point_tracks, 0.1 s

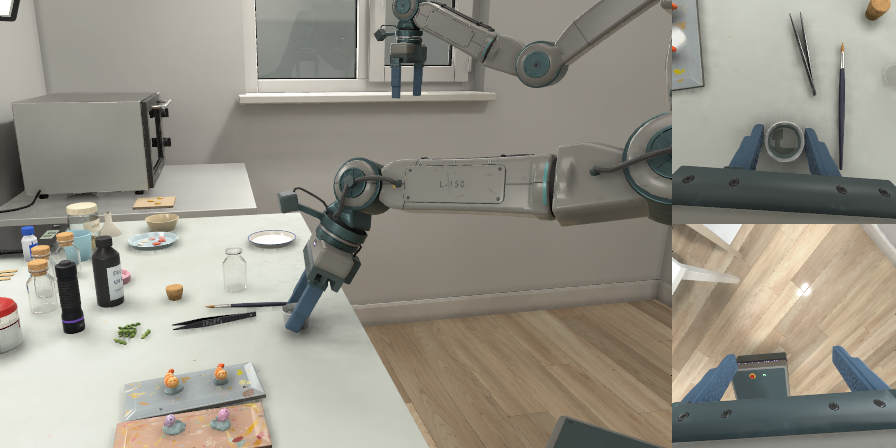R 184 -341 1457, 0 96 28, 55 -24 80, 110. L -59 128 801, -48 85 20, -10 -28 95, 46. Camera 1108, 0 -96 -28
0: (407.6, 42.7, 1.423)
1: (394.3, 92.6, 1.405)
2: (416.8, 90.2, 1.509)
10: (334.0, 241.2, 0.777)
11: (293.0, 302.9, 0.832)
12: (294.5, 323.1, 0.770)

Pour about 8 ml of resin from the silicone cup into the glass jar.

0: (407.6, 42.7, 1.423)
1: (394.2, 92.6, 1.405)
2: (416.8, 90.2, 1.509)
10: (334.6, 241.4, 0.777)
11: (293.0, 303.2, 0.831)
12: (294.4, 322.5, 0.771)
